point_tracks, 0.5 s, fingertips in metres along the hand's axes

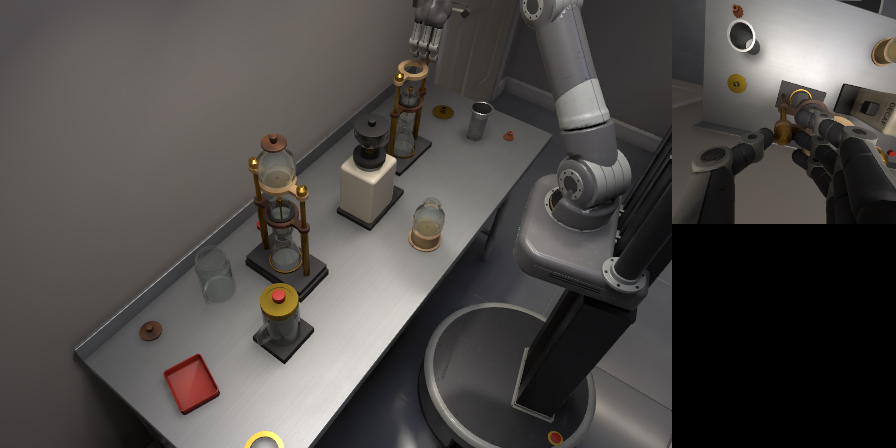R 279 -528 1628, -1 64 77, -45 68 -57, 27, tips 0 -26 176, 30 24 178, 0 24 178, -30 23 178. Base. Camera 2064, 1 -64 -77
0: (433.2, 10.4, 1.536)
1: (430.1, 44.1, 1.642)
2: (424.7, 51.8, 1.615)
3 thumb: (0.000, -0.026, 0.176)
4 index: (0.030, 0.024, 0.178)
5 middle: (0.000, 0.024, 0.178)
6 ring: (-0.030, 0.023, 0.178)
base: (0.000, 0.000, 0.000)

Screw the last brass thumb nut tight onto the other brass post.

0: (433.5, 10.0, 1.538)
1: (429.3, 45.3, 1.638)
2: (426.1, 49.7, 1.622)
3 thumb: (0.000, -0.014, 0.173)
4 index: (0.030, 0.017, 0.177)
5 middle: (0.000, 0.018, 0.177)
6 ring: (-0.030, 0.017, 0.177)
